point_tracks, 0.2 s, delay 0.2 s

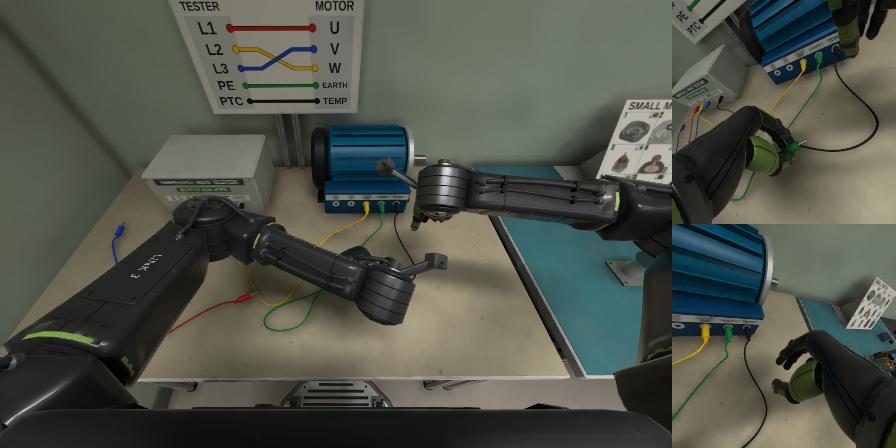R 193 -7 568, -6 58 81, 62 -61 49, 21, tips 15 28 124, 24 65 125, 6 65 125, -10 40 66, -21 39 60. L 59 122 543, 11 58 81, 38 73 -57, 8, tips 15 -34 124, 25 -57 125, 7 -58 125, -10 -41 57, -21 -40 52. Base. Head 0 52. Camera 585, 0 -62 -79
0: (438.9, 183.2, 0.470)
1: (413.9, 225.4, 0.558)
2: (422.0, 214.7, 0.578)
3: (0.015, 0.028, 0.124)
4: (0.024, 0.065, 0.125)
5: (0.006, 0.065, 0.125)
6: (-0.010, 0.040, 0.066)
7: (-0.021, 0.039, 0.060)
10: (360.4, 252.2, 0.446)
11: (364.4, 283.4, 0.535)
12: (358.8, 272.6, 0.551)
13: (0.015, -0.034, 0.124)
14: (0.025, -0.057, 0.125)
15: (0.007, -0.058, 0.125)
16: (-0.010, -0.041, 0.057)
17: (-0.021, -0.040, 0.052)
base: (0.000, 0.000, 0.000)
head: (0.001, 0.901)

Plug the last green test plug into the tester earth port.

0: (439.0, 183.5, 0.470)
1: (413.9, 225.7, 0.558)
2: (422.0, 214.9, 0.578)
4: (0.023, 0.065, 0.125)
7: (-0.021, 0.039, 0.059)
10: (307.4, 232.2, 0.458)
11: (323.0, 262.2, 0.551)
12: (317.8, 256.3, 0.562)
13: (0.017, -0.053, 0.117)
14: (0.022, -0.047, 0.121)
15: (0.006, -0.049, 0.121)
16: (-0.010, -0.043, 0.056)
17: (-0.022, -0.042, 0.051)
